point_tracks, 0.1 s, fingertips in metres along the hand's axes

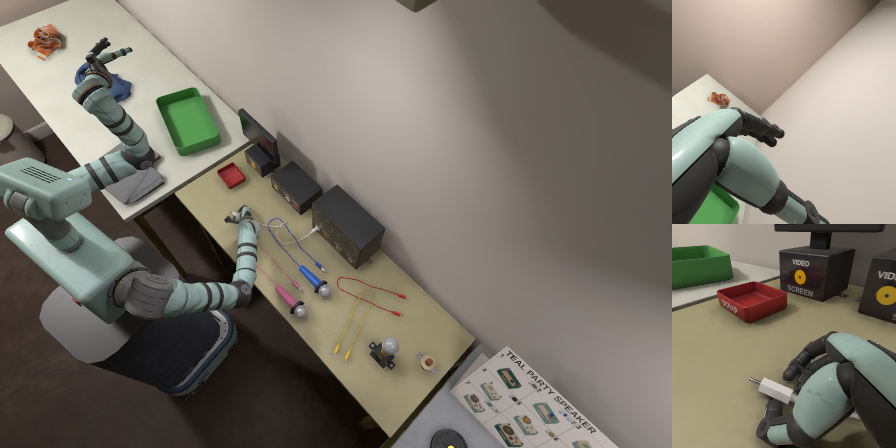R -422 -39 1663, -69 10 71, 40 -77 50, 14, tips 14 20 91, 15 57 91, 5 37 62. L -624 -506 1118, 51 -74 44, 85 40 -33, 81, tips 13 10 103, 18 -89 104, 3 -89 105. Base. Camera 1464, 6 -48 -88
0: (250.6, 210.3, 1.577)
1: (233.1, 216.7, 1.654)
2: (237.3, 210.7, 1.671)
3 thumb: (0.014, 0.020, 0.091)
4 index: (0.015, 0.057, 0.091)
5 middle: (0.005, 0.037, 0.062)
10: (82.2, 68.8, 1.065)
11: (127.8, 49.5, 1.102)
12: (104.2, 40.8, 1.135)
13 thumb: (0.013, 0.010, 0.103)
14 index: (0.018, -0.089, 0.104)
15 middle: (0.003, -0.089, 0.105)
base: (0.000, 0.000, 0.000)

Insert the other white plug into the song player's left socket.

0: (250.5, 210.7, 1.579)
1: (233.0, 217.2, 1.656)
2: (237.3, 211.1, 1.673)
4 index: (0.014, 0.058, 0.092)
10: (82.3, 68.8, 1.066)
11: (128.0, 49.5, 1.102)
12: (104.3, 40.8, 1.136)
